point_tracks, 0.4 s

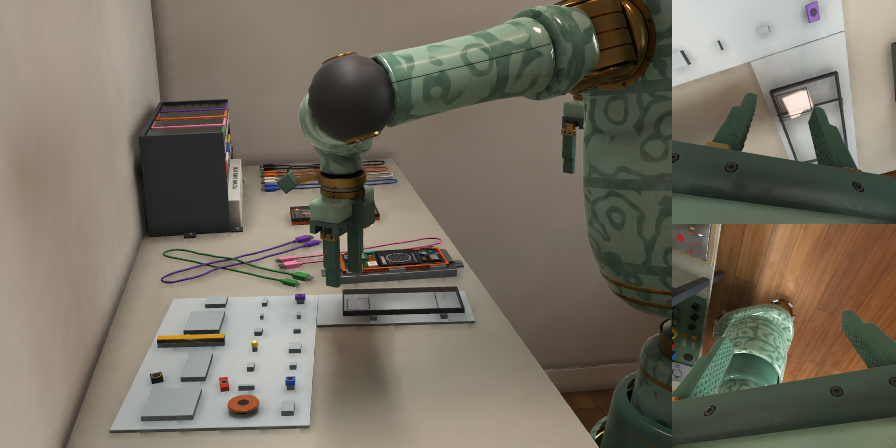R 486 -122 1606, 4 95 30, 76 -22 61, 110. L 12 70 1235, 2 95 32, 51 -28 81, 54. Base. Camera 1285, -3 -95 -31
0: (589.6, 98.1, 1.570)
1: (566.6, 166.2, 1.566)
2: (605.3, 154.2, 1.645)
10: (341.5, 192.6, 1.197)
11: (355.4, 262.1, 1.265)
12: (330.5, 278.6, 1.204)
base: (0.000, 0.000, 0.000)

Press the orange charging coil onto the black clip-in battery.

0: (589.6, 98.0, 1.570)
1: (566.6, 166.1, 1.566)
2: (605.3, 154.1, 1.645)
10: (309.0, 210.6, 1.108)
11: (332.2, 286.3, 1.168)
12: (291.1, 301.3, 1.122)
